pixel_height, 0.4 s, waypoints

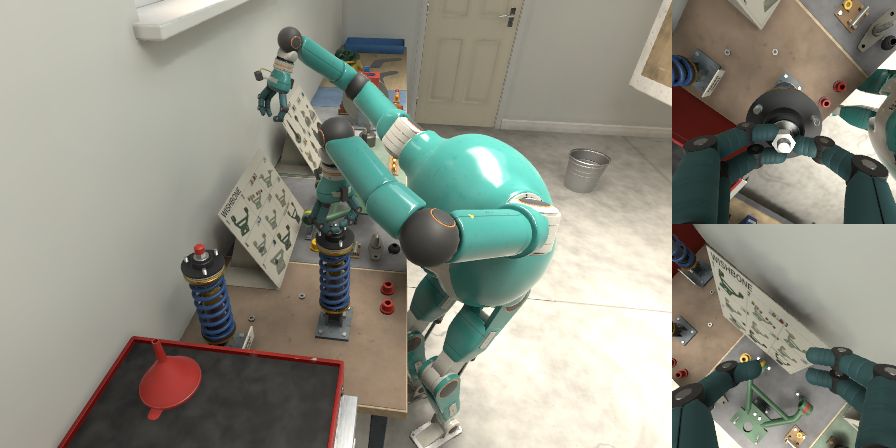R -203 485 1237, -30 93 -22, -59 0 81, 42, tips 0 -30 129, 12 29 130, -12 29 130. L 1 573 775, 0 100 -1, 87 0 49, 7, tips 0 15 129, 12 -13 131, -12 -4 128. Base. Camera 895, 0 58 81, 100 0 0

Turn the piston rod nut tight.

R269118408500500500501t500499500i500501499m500501499 L333229322501581499493t500491496i500511495m500499501 B500500500
